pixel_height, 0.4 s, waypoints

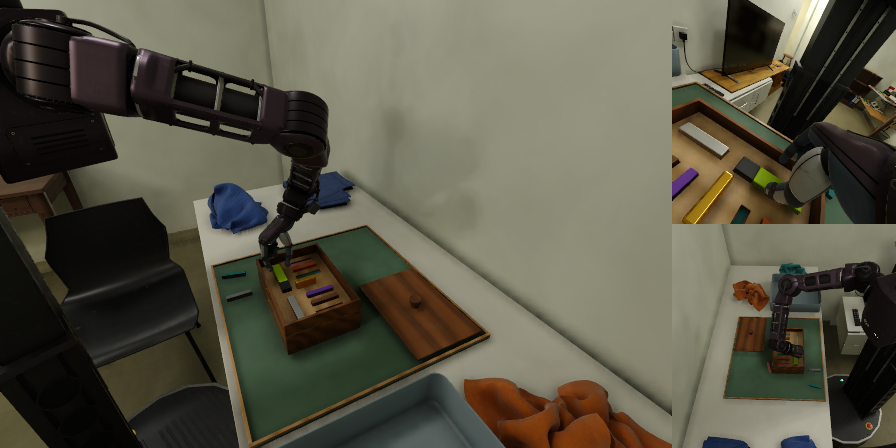R -149 465 632, 12 97 -23, -90 0 -44, 17, tips 13 19 105, 13 60 106, 5 37 62, -8 34 55, -19 34 49. Base. Camera 573, -1 49 87, 100 3 0

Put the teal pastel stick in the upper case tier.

R268254126504504502531t500479500i500521500m500500500r500500500l500500500 B500500500
